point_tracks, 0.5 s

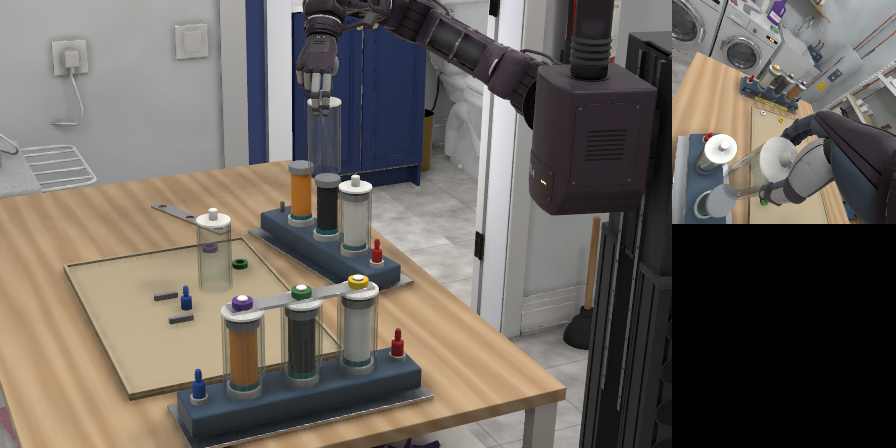R -20 -205 1923, -1 93 38, -16 37 -91, 51, tips 13 7 105, 20 71 105, 5 71 105, -8 36 47, -18 35 43. Base. Camera 847, 1 -92 -38
0: (324.1, 34.4, 1.878)
1: (326.9, 98.0, 1.955)
2: (319.8, 109.3, 1.890)
3: (0.013, 0.007, 0.105)
4: (0.020, 0.071, 0.105)
5: (0.005, 0.071, 0.105)
6: (-0.008, 0.036, 0.047)
7: (-0.018, 0.035, 0.043)
base: (0.000, 0.000, 0.000)

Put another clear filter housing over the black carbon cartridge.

0: (327.4, 38.4, 1.909)
1: (329.4, 101.8, 1.981)
2: (324.7, 110.9, 1.929)
3: (0.014, 0.031, 0.101)
4: (0.019, 0.059, 0.104)
5: (0.005, 0.059, 0.103)
